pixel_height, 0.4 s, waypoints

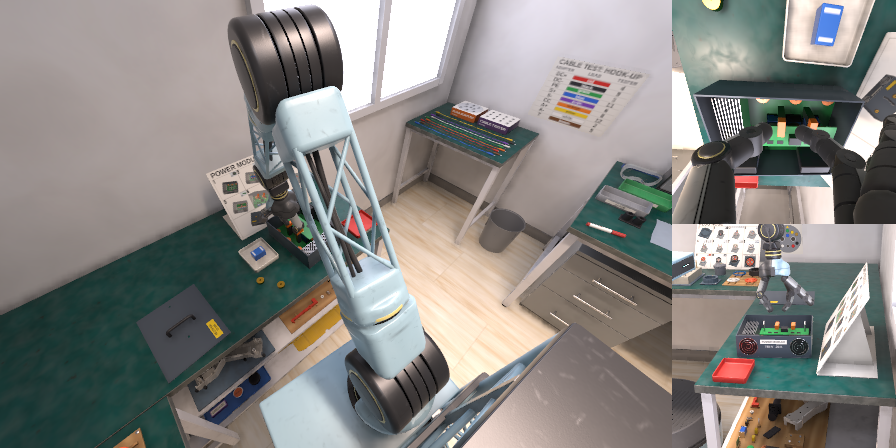R -173 731 688, 7 99 15, -73 -6 68, 30, tips 0 -28 176, 30 125 157, 0 25 178, -30 124 157. Camera 862, 0 73 69, 100 0 0

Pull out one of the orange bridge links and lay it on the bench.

R295221129502500500501t500500500i500500500m500500500r500500500
